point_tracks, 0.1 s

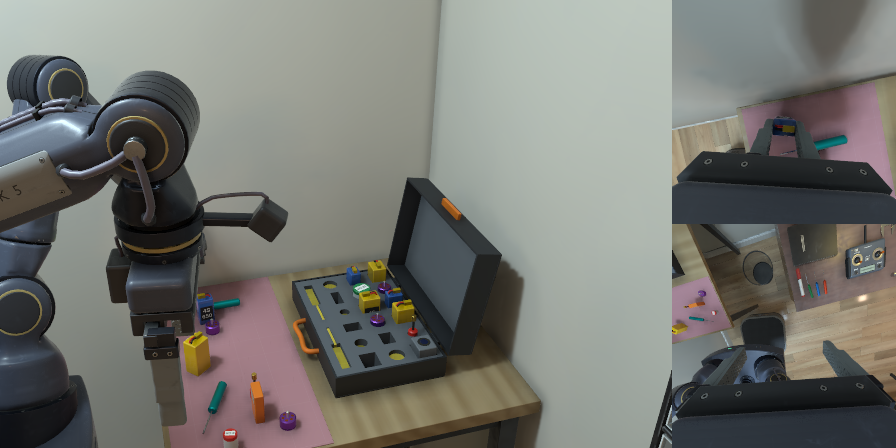R -140 124 641, -1 88 47, 12 47 -87, 110. L -316 111 1499, -1 67 75, 100 1 1, 30. Base. Camera 1669, 0 -88 -47
0: (162.6, 245.5, 0.584)
1: (182.1, 319.5, 0.698)
2: (171.2, 414.2, 0.584)
10: (173.5, 239.2, 1.409)
11: (194.8, 276.9, 1.499)
12: (170.5, 276.7, 1.498)
base: (0.000, 0.000, 0.000)

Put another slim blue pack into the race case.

0: (161.6, 245.4, 0.584)
1: (181.4, 319.3, 0.698)
2: (170.5, 414.1, 0.584)
10: (176.9, 224.1, 1.387)
11: (197.6, 263.6, 1.475)
12: (177.3, 262.8, 1.478)
